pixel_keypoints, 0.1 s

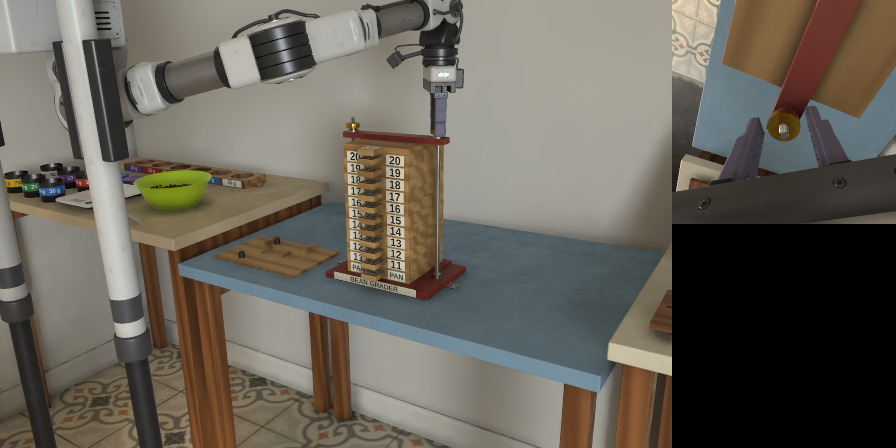R 198 -185 1253, 3 96 29, 0 -29 96, 42. Base. Camera 535, -4 -95 -30

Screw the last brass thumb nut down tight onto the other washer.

R601263501609360503591354499 B500500500
